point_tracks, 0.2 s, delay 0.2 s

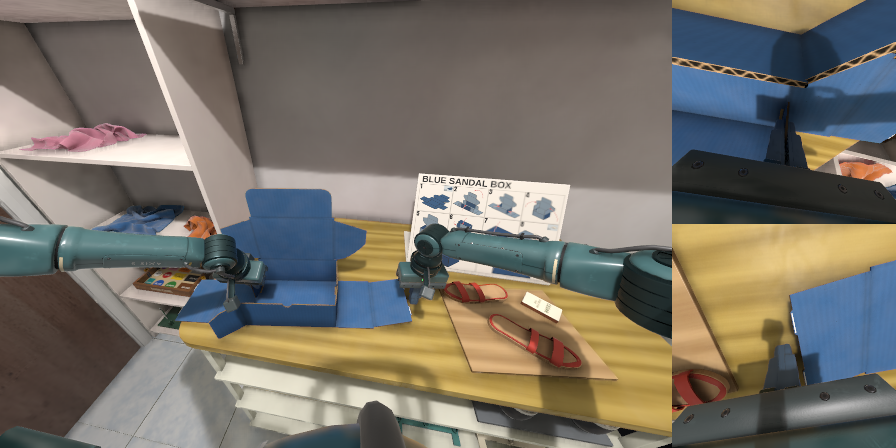R 213 205 615, 0 81 58, -100 -1 2, 0. L -227 167 626, 3 52 85, -100 -5 7, 2. Base. Head 9 35. Camera 546, 0 -82 -58
0: (422.5, 267.4, 0.545)
1: (416.3, 297.8, 0.615)
2: (408.9, 297.7, 0.615)
10: (236.4, 267.7, 0.523)
11: (250.0, 282.6, 0.626)
12: (257.7, 283.2, 0.625)
base: (0.000, 0.000, 0.000)
head: (0.154, 0.615)

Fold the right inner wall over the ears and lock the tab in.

0: (420.2, 268.8, 0.548)
1: (414.4, 299.0, 0.618)
2: (406.9, 298.8, 0.619)
10: (237.0, 269.1, 0.528)
11: (250.5, 284.7, 0.630)
12: (257.4, 285.2, 0.628)
base: (0.000, 0.000, -0.001)
